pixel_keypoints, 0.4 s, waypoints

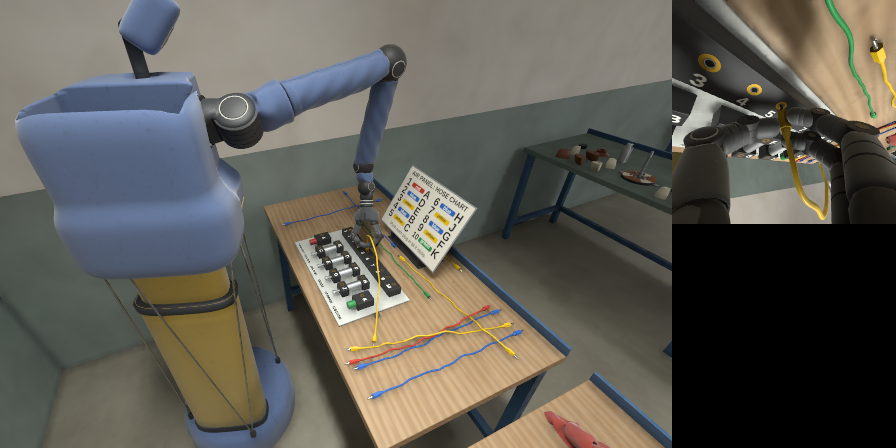R 136 102 1473, 1 100 2, 90 0 -43, 3, tips 0 -16 159, 15 13 162, -15 7 159. Base. Camera 1847, -2 -82 -57

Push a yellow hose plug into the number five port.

R529494502528534499531534502t500512493i500487493m500495497 B500500500
